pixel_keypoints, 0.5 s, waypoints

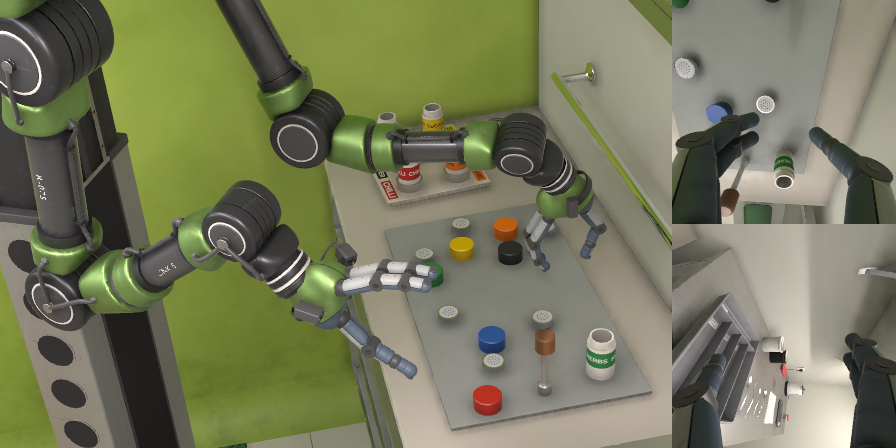R 90 117 1298, 93 30 -24, 9 -77 -63, 126, tips 0 -75 146, 12 74 147, -12 74 147. L 371 50 1807, 10 81 57, 98 -18 7, 54, tips 0 36 145, 12 -35 146, -12 -35 146. Base. Camera 1246, -10 -82 -57

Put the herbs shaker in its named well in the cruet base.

R482600500568712500584579500i500500500m500500500 L762520440786613438734615447t500500500i500499500m500499500 B500500500
